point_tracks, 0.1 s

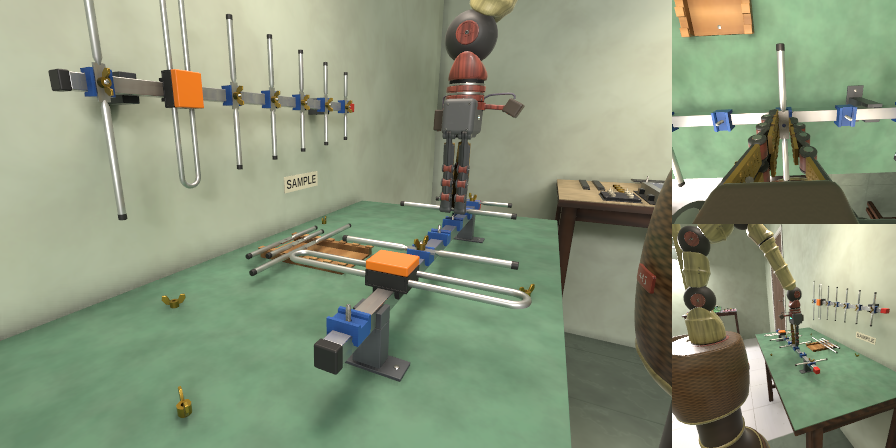R 221 -42 676, -1 97 26, 50 -22 84, 13. Base. Camera 246, 0 -97 -26
0: (460.3, 134.1, 0.645)
1: (451.8, 202.1, 0.662)
2: (455.7, 199.1, 0.690)
base: (0.000, 0.000, 0.000)

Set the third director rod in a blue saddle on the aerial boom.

0: (459.8, 137.4, 0.646)
1: (451.6, 204.9, 0.666)
2: (455.0, 202.2, 0.690)
